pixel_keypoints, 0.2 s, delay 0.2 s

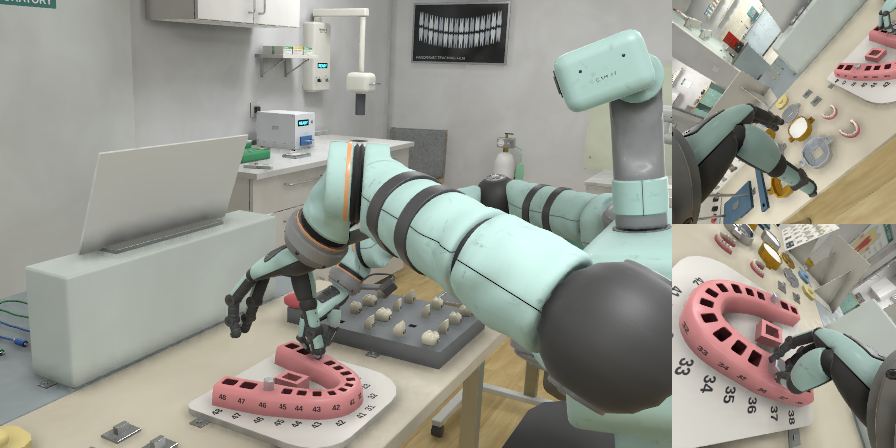R -29 222 1245, -4 98 21, -88 7 -46, 0, tips 8 36 101, 27 49 104, 4 44 101. L -61 118 753, -2 97 23, 86 14 -50, 81, tips 13 10 103, 18 -89 104, 3 -90 105. Base. Camera 556, 2 -97 -23

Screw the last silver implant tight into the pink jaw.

R486590497489689491478687502t506514494i491492498m501496499 L443501499481680500405649500 B500500500
